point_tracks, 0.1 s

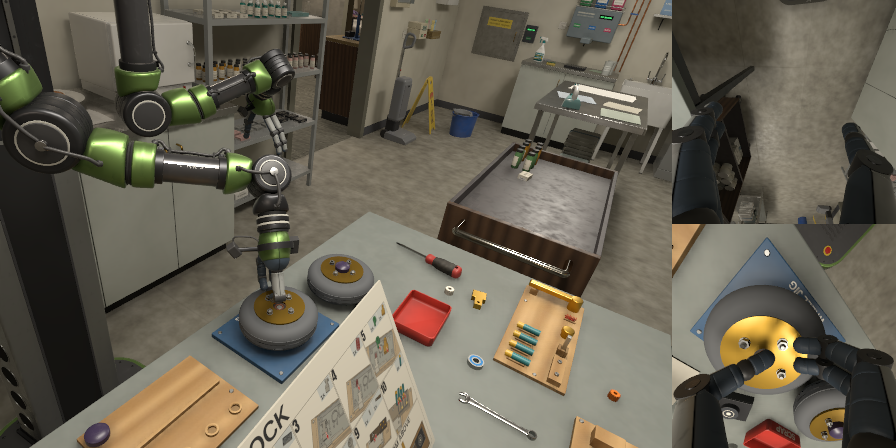R -128 142 858, -12 85 51, -33 -52 79, 18, tips 0 -18 130, 12 17 131, -12 16 130. L -214 -245 1274, -3 81 59, -79 -38 49, 126, tips 0 75 145, 12 -74 147, -12 -74 147. Base. Camera 648, 12 -86 -50
0: (273.1, 244.4, 0.796)
1: (272.5, 300.4, 0.843)
2: (268.5, 288.2, 0.872)
3: (0.000, -0.018, 0.130)
4: (0.012, 0.017, 0.131)
5: (-0.012, 0.016, 0.130)
10: (259.5, 100.5, 1.203)
11: (245.6, 133.2, 1.310)
12: (280.5, 147.3, 1.239)
13: (0.000, 0.075, 0.145)
14: (0.012, -0.074, 0.147)
15: (-0.012, -0.074, 0.147)
base: (0.000, 0.000, 0.000)

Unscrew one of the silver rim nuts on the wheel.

0: (272.0, 244.9, 0.793)
1: (266.8, 300.9, 0.838)
2: (274.7, 289.3, 0.870)
4: (0.012, 0.018, 0.131)
5: (-0.012, 0.016, 0.131)
10: (259.4, 100.5, 1.203)
11: (245.6, 133.2, 1.309)
12: (280.5, 147.3, 1.238)
